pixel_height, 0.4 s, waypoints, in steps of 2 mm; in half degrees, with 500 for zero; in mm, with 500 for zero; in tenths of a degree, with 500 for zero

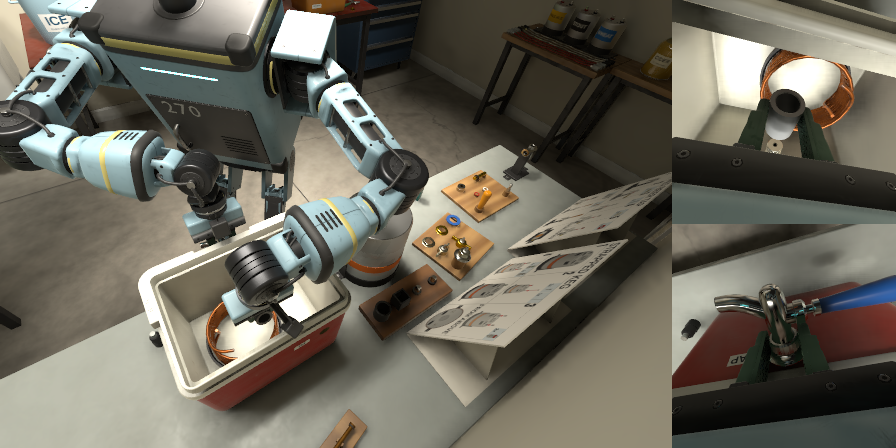R -212 628 437, 11 98 -19, 84 1 55, 31. L -114 614 291, -11 98 18, -84 0 -55, 33. Base. Camera 1542, 4 76 65, 100 -6 0

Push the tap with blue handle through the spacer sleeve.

R226251457500500500469 L252296465499498500467 B500500500
